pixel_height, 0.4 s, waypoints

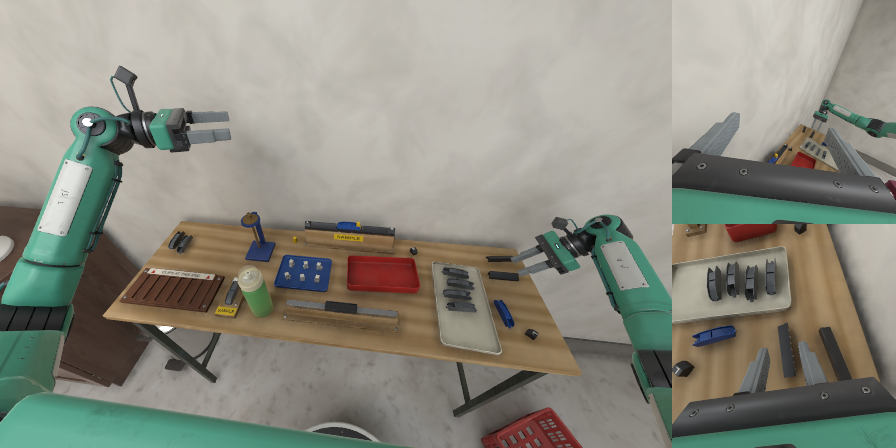R 558 611 449, -64 77 7, 11 0 99, 38. L -240 212 524, 94 7 34, 34 -6 -94, 110. Base. Camera 679, 0 70 72, 100 0 0

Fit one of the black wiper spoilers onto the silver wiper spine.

R497273016499499500500 L222124466 B500500500
